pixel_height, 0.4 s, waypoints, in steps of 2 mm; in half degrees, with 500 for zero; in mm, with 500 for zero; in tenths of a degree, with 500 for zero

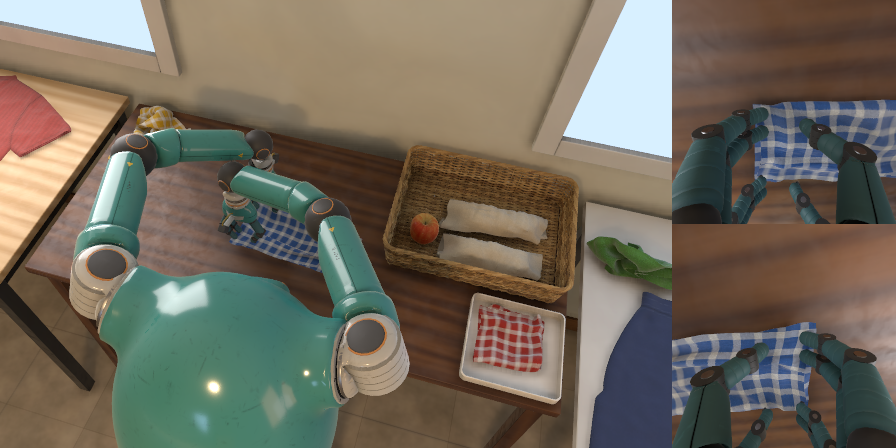R -220 1256 861, 0 100 0, -91 0 41, 34, tips 0 -26 145, 12 25 146, -12 25 147. L -170 1255 960, 0 100 0, 90 -1 -43, 34, tips 0 26 146, 12 -25 146, -12 -25 147. Base. Camera 2050, 1 81 58, 100 -2 0

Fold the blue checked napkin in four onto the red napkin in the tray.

R243238389500500500501t500499500i500500500m500500500 L265208389500500500500t500501500i500499500m500500500
